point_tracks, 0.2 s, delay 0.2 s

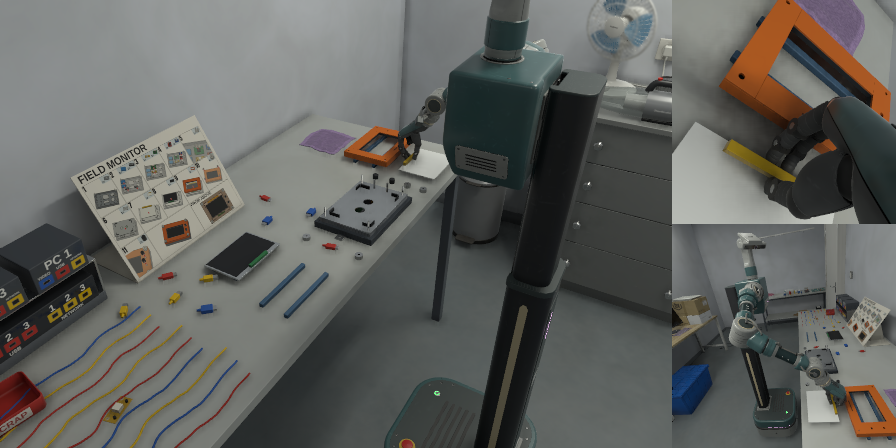R 254 -232 1897, 14 84 53, -82 -20 54, 10, tips 15 34 125, 25 59 126, 6 60 126, -10 43 56, -22 42 51. Base. Camera 1715, -2 -82 -57
0: (407.5, 121.4, 1.834)
1: (414.0, 155.1, 1.889)
2: (406.1, 153.9, 1.905)
3: (0.015, 0.034, 0.125)
4: (0.025, 0.059, 0.126)
5: (0.006, 0.060, 0.126)
6: (-0.010, 0.043, 0.056)
7: (-0.022, 0.042, 0.051)
base: (0.000, 0.000, 0.000)

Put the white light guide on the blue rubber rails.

0: (407.6, 121.9, 1.834)
1: (416.2, 155.9, 1.885)
2: (404.0, 154.1, 1.910)
3: (0.015, 0.024, 0.124)
4: (0.024, 0.066, 0.126)
5: (0.006, 0.066, 0.126)
6: (-0.010, 0.040, 0.064)
7: (-0.022, 0.041, 0.057)
